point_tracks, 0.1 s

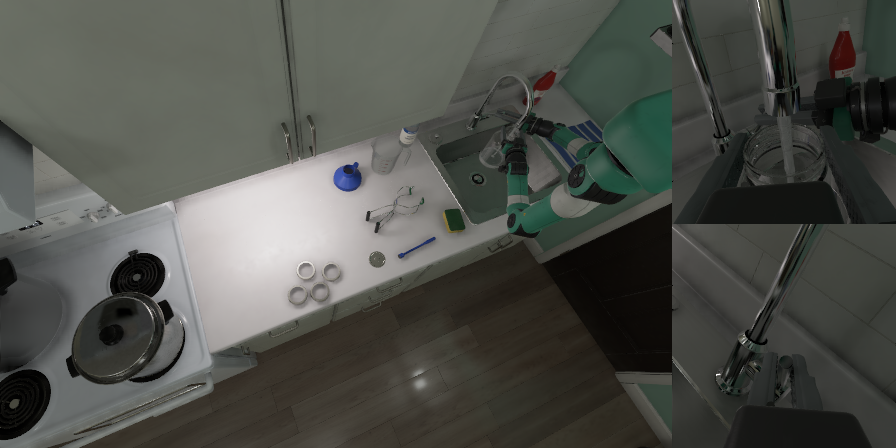R 732 -498 1423, -78 -48 41, 52 -85 -1, 11. L 728 -384 1312, 25 -77 59, 96 26 -7, 62. Base. Camera 1181, 4 -41 -91
0: (525.4, 121.3, 1.374)
1: (496.3, 115.1, 1.423)
2: (499.9, 109.1, 1.422)
10: (513.4, 148.5, 1.241)
11: (521.0, 132.6, 1.309)
12: (501.0, 127.8, 1.315)
base: (0.000, 0.000, 0.000)

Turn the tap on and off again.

0: (525.7, 121.5, 1.373)
1: (497.2, 114.1, 1.424)
2: (499.6, 110.3, 1.423)
10: (513.6, 148.3, 1.240)
11: (520.1, 132.0, 1.308)
12: (502.5, 127.9, 1.313)
